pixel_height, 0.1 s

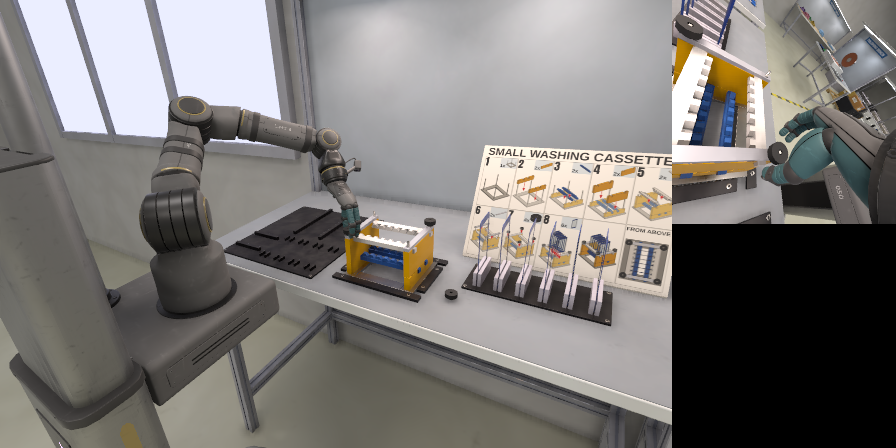R 3 377 837, 0 100 0, 30 0 -95, 48, tips 11 10 104, 18 71 105, 4 70 105. Base. Camera 502, -3 40 92, 100 8 0

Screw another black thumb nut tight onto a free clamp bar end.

R349227125500500500497t501501500i500497500m500498500 B500500500
